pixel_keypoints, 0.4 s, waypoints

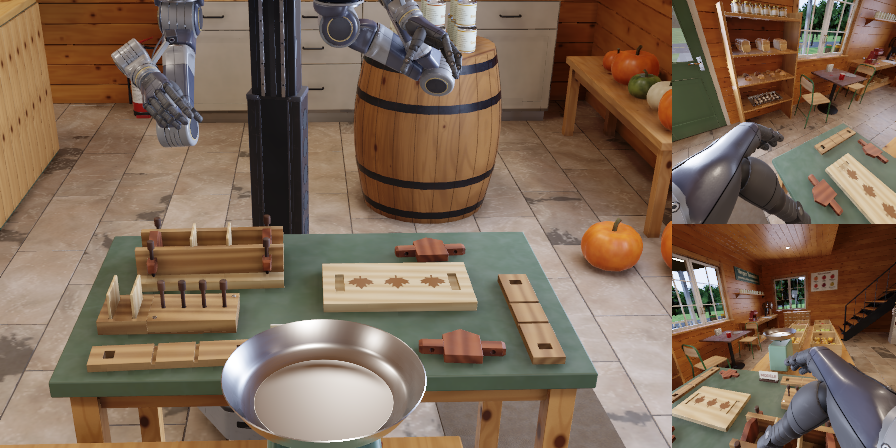R -306 -229 1793, 72 70 5, -3 10 -99, 96, tips 15 -12 123, 21 106 124, 4 106 125, -13 107 122, -28 104 102. L 216 -357 1946, -12 97 -22, -98 -7 20, 96, tips 15 12 123, 21 -106 124, 4 -106 125, -13 -107 122, -28 -104 102. Base. Camera 895, 0 -90 -43

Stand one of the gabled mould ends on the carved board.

R317280500 L596199500 B586583538
